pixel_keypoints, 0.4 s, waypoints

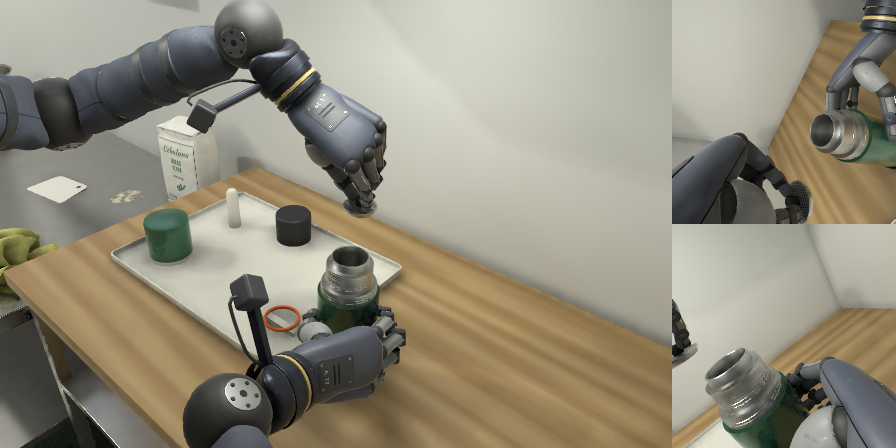R 13 115 634, -1 -15 99, 100 -3 0, 65, tips 21 9 125, 23 89 125, 5 88 125, -12 84 121, -28 84 109. L 28 -34 646, 30 60 74, -69 -40 61, 2, tips 15 -35 125, 16 -58 125, 7 -45 63, -10 -42 57, -21 -41 51. Base. Camera 533, 2 -85 -52

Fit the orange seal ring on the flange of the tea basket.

R513707506480650505539647505t500553483i498470496m500482497r501493500l500500500 L477367359508484378519492380t501492498i501508498m500500500r500499499l500500500 B500500500
